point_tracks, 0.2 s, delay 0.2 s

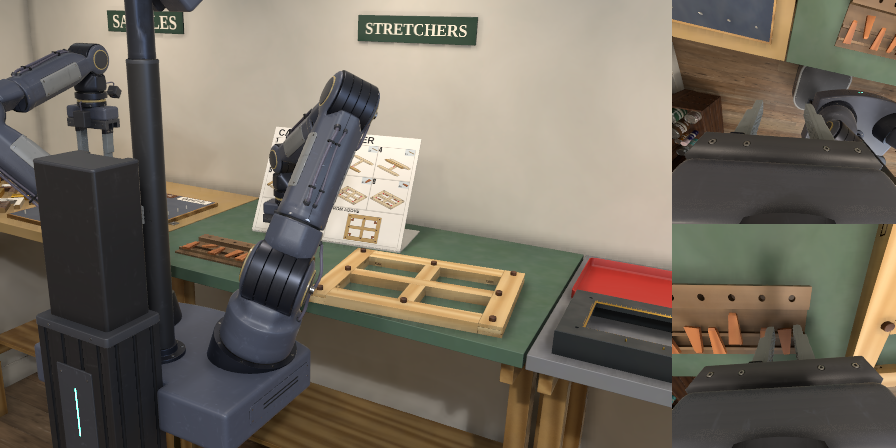R -108 67 1536, -1 96 29, 92 12 -36, 26. L -553 -151 1527, -2 95 30, 92 13 -36, 59. Base. Camera 560, 2 -95 -30
0: (288.0, 201.9, 1.502)
1: (279.5, 250.5, 1.545)
2: (297.3, 253.2, 1.528)
10: (91.1, 105.0, 1.492)
11: (109.3, 159.1, 1.513)
12: (82.3, 155.8, 1.542)
base: (0.000, 0.000, 0.000)

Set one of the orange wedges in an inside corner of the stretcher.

0: (289.0, 206.2, 1.504)
1: (280.2, 254.4, 1.548)
2: (298.0, 257.3, 1.531)
